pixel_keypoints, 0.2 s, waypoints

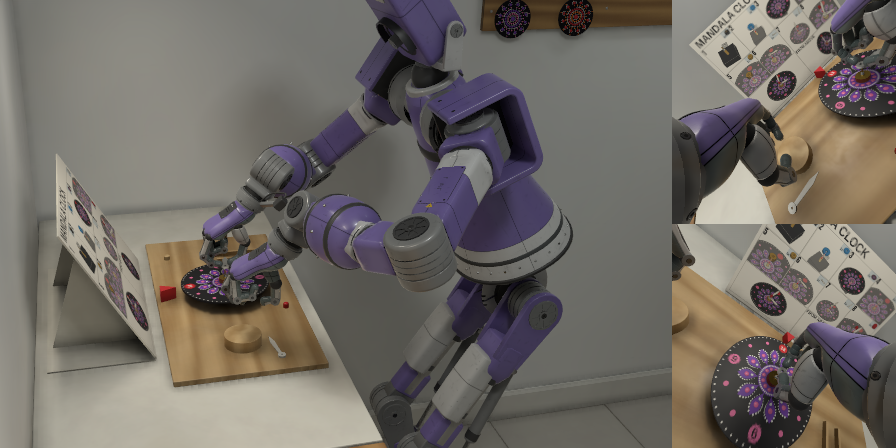R -228 89 1898, -3 91 40, -96 9 -27, 3, tips 18 33 107, 19 58 108, 7 45 64, -10 42 57. L -155 153 1718, -2 92 40, 100 2 1, 15, tips 17 -25 107, 18 -66 108, 6 -44 74, -10 -40 66. Base. Camera 921, 3 -92 -40

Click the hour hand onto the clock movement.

R387485501391564500383565501t500509495i501491495m500500500r500500500 L415534500423622500408622500t500498499i500503499m500500500r500500500 B500500500
